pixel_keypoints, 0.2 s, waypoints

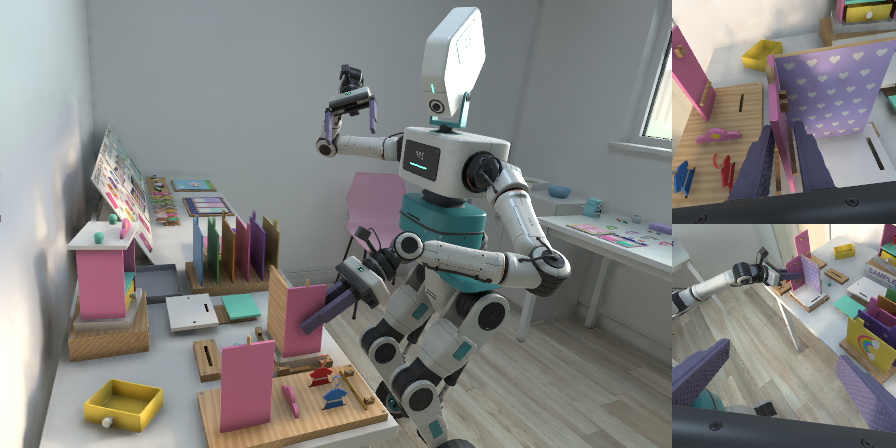R 43 -268 1345, -3 84 -55, -93 18 32, 128. L -62 195 890, -80 56 -19, -41 -30 86, 24. Base. Camera 1305, 9 -95 -29

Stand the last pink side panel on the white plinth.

R514323500 L516592500464638500472654500 B500500500
